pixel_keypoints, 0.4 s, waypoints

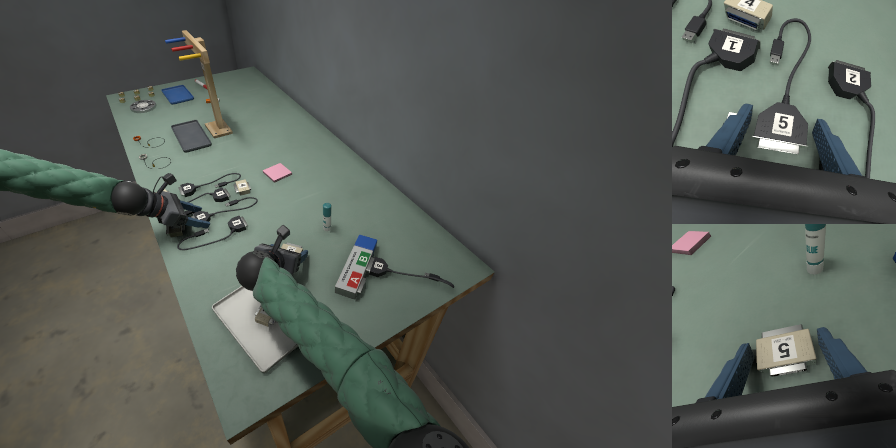R -127 75 958, 24 -14 96, 95 23 -20, 74. L -413 -22 1047, 61 21 77, 54 60 -59, 70. Camera 748, 2 -71 -71

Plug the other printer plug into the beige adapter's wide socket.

R436554500445534496464541504 L326473500367494513363481486
